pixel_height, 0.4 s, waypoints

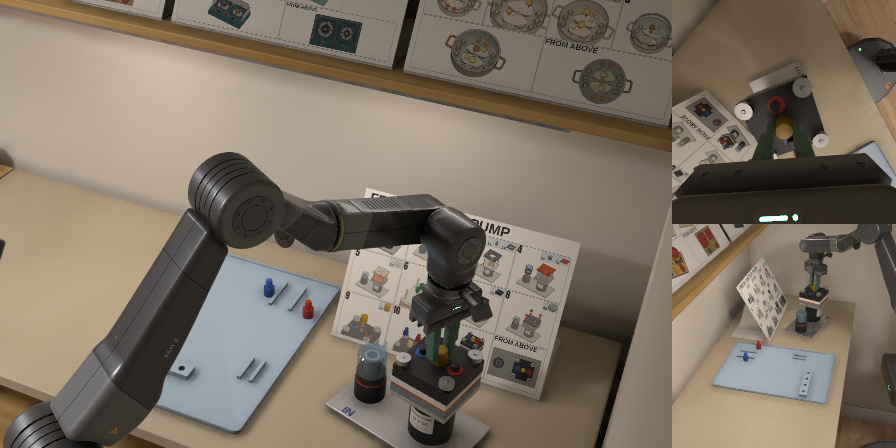R 210 1024 1160, 0 100 0, -84 0 -55, 23. Base. Camera 1219, 2 56 83, 100 -4 0

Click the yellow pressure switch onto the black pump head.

R438355184500500500477 B500500500
